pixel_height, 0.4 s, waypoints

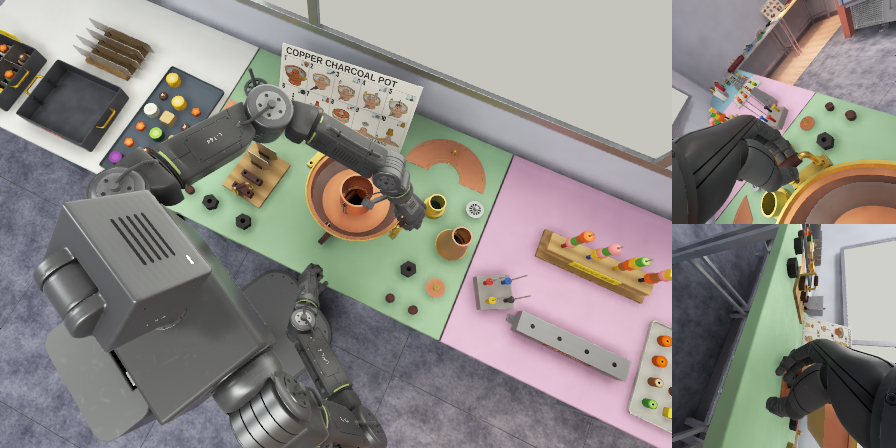R -45 1177 157, 57 74 35, -49 -3 87, 28, tips 13 19 105, 20 60 106, 5 60 106, -8 34 55, -18 33 50. L 176 1012 282, -4 100 3, -76 -5 64, 10, tips 12 -27 104, 20 -49 106, 6 -49 105, -8 -35 47, -19 -35 43. Base. Camera 1228, 0 96 26, 100 0 0

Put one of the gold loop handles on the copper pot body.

R320276051500500500501t500500500i500501500m500500500r500500500l500500500 L402222204500500500490t502478492i498512496m499510495r500500500l500500500 B500500500
